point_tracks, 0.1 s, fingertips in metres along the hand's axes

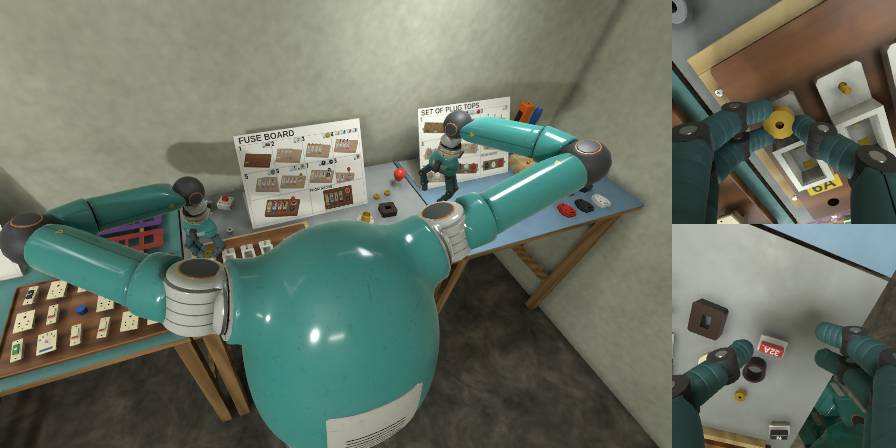R 303 -99 1067, -6 68 73, 68 56 -47, 47, tips 0 -33 145, 12 32 147, -12 32 147. L -367 83 993, -6 69 72, 98 17 -7, 13, tips 0 14 144, 12 -16 146, -12 -15 145. Base. Camera 856, 6 -69 -72
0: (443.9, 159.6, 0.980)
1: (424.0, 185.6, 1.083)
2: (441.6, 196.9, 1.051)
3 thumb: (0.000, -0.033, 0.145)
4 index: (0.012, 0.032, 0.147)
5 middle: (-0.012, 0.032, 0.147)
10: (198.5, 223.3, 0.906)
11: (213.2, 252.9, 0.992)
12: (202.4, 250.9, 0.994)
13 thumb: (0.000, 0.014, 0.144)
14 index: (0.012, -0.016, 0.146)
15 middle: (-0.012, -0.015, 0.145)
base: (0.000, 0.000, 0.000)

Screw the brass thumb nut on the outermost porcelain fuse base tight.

0: (443.8, 159.6, 0.980)
1: (423.9, 185.7, 1.083)
2: (441.6, 197.0, 1.052)
3 thumb: (0.000, -0.032, 0.145)
10: (198.4, 222.7, 0.906)
11: (213.6, 252.3, 0.992)
12: (202.0, 250.2, 0.995)
13 thumb: (0.000, 0.016, 0.144)
14 index: (0.012, -0.018, 0.146)
15 middle: (-0.012, -0.017, 0.145)
